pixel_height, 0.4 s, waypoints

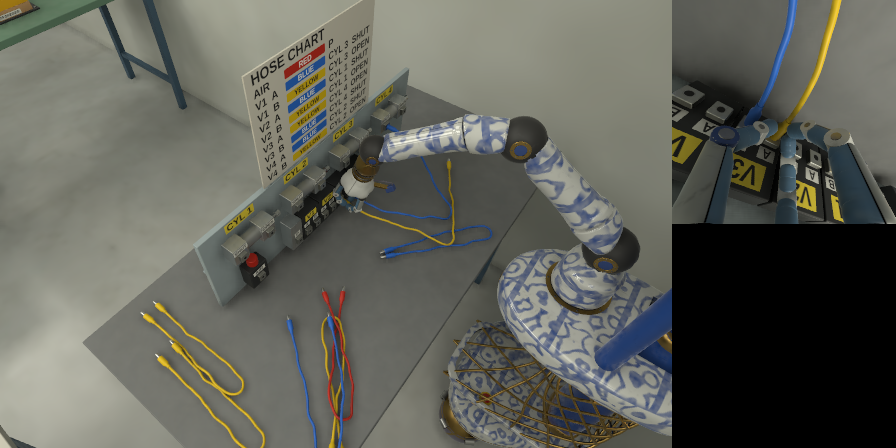R 32 970 837, -24 96 18, -58 1 -82, 10, tips 0 -17 146, 10 7 144, -5 9 144. Base. Camera 1042, 0 79 61, 100 0 0

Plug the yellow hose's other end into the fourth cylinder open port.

R356200099500500499515t500495500i509503503m486502503 B500500500
